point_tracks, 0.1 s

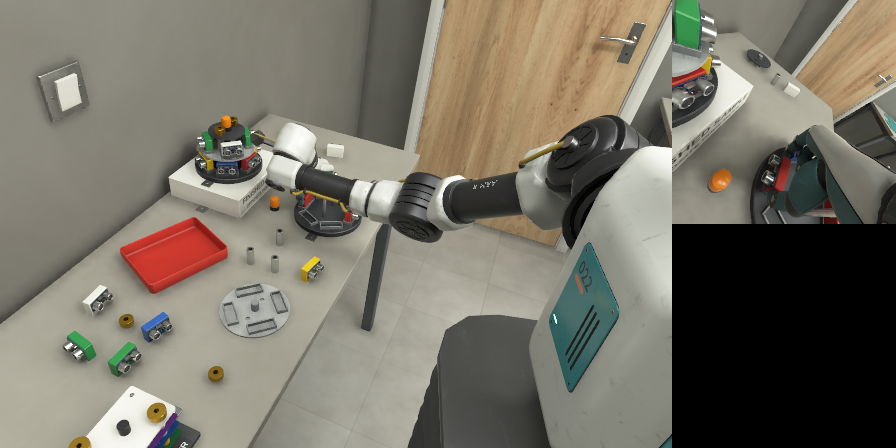R -71 -75 1190, -9 77 63, 41 -55 72, 29, tips 15 16 125, 15 74 126, 6 45 63, -10 43 56, -22 42 51. Base. Camera 737, 7 -78 -63
0: (308.8, 150.3, 1.114)
1: (301.6, 197.6, 1.173)
2: (310.6, 187.6, 1.208)
3: (0.015, 0.016, 0.125)
4: (0.015, 0.074, 0.126)
5: (0.006, 0.045, 0.063)
6: (-0.010, 0.043, 0.056)
7: (-0.022, 0.042, 0.051)
base: (0.000, 0.000, 0.000)

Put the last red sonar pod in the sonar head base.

0: (307.6, 149.9, 1.118)
1: (302.5, 196.2, 1.179)
2: (308.8, 189.4, 1.204)
3: (0.016, 0.028, 0.123)
4: (0.016, 0.061, 0.123)
5: (0.006, 0.044, 0.063)
6: (-0.010, 0.042, 0.056)
